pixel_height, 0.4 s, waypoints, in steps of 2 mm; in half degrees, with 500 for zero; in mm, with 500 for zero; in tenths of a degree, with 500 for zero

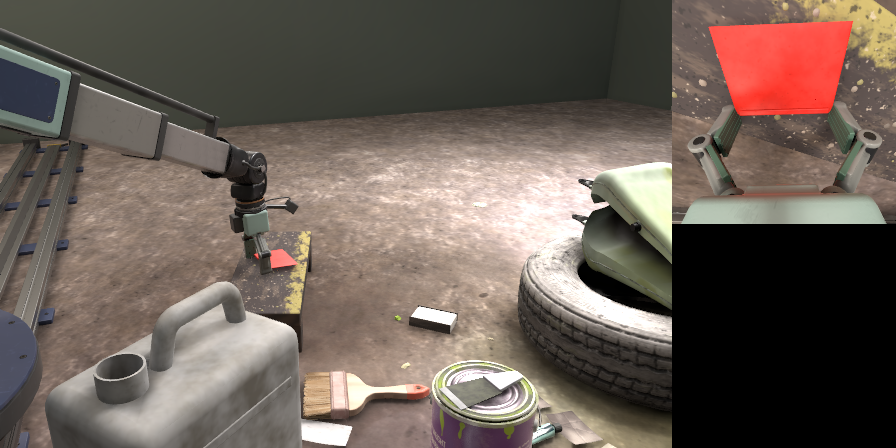R -183 554 1244, 6 100 3, 44 0 -90, 91. Base. Camera 654, 0 35 94, 100 1 0

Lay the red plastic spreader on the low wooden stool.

R257264049500500500498 B500500500
